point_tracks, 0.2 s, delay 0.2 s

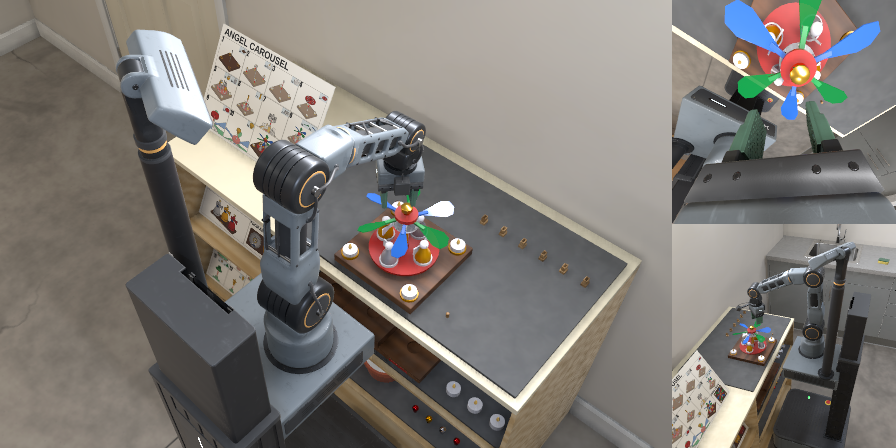R 135 -57 1578, 2 65 76, 100 -7 3, 51. Base. Camera 1421, -2 -65 -76
0: (399.7, 156.9, 1.487)
1: (380.7, 197.7, 1.577)
2: (413.2, 195.6, 1.580)
base: (0.000, 0.000, 0.000)

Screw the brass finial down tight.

0: (391.5, 156.1, 1.453)
1: (370.3, 198.2, 1.542)
2: (407.9, 195.8, 1.545)
